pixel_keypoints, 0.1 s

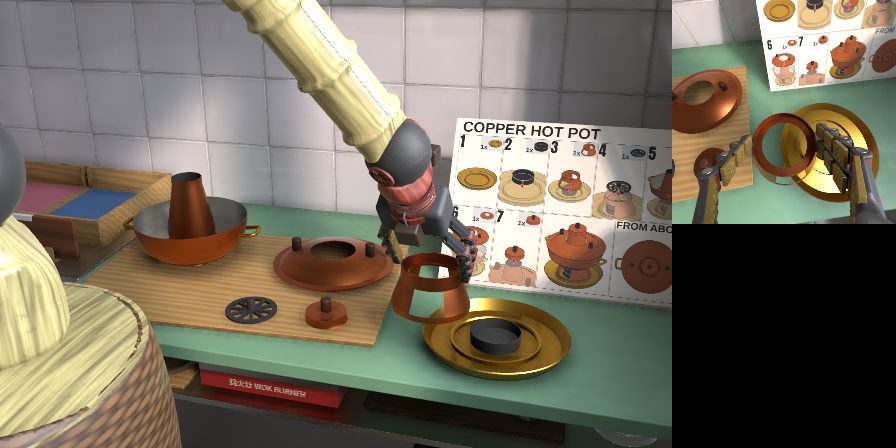R 144 55 1155, 25 51 82, 92 14 -36, 96. Camera 1419, -3 -92 -39

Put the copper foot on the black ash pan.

R620506488597555489666571491
